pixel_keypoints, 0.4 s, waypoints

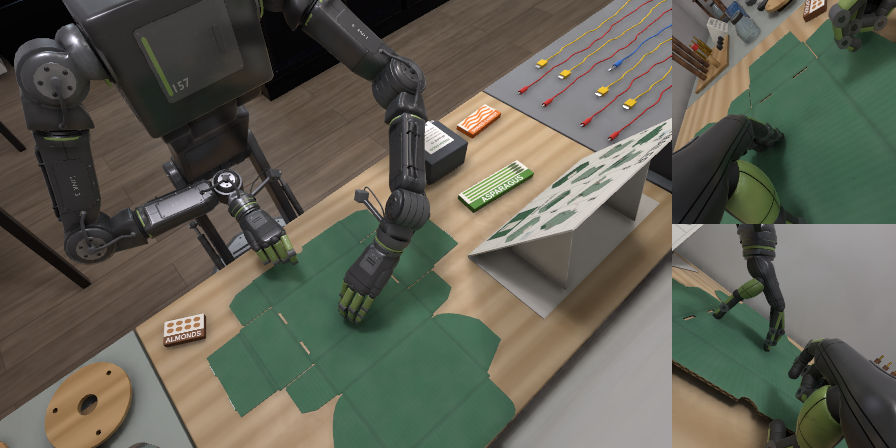R -101 86 923, 43 82 38, 45 18 -88, 30, tips 16 16 107, 16 78 107, 6 44 74, -10 40 66, -21 39 59. L 58 143 870, 9 60 79, 74 -57 35, 96, tips 15 10 123, 21 -104 125, 4 -105 125, -12 -105 122, -28 -103 103. Base. Camera 807, -10 -58 -81

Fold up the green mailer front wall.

R425484480451551469457555473t501502498i500500500m500500500r500500500l500500500 L524558511544578509509624516t501496501i500500500m500502501r500499500l500500500 B499500500
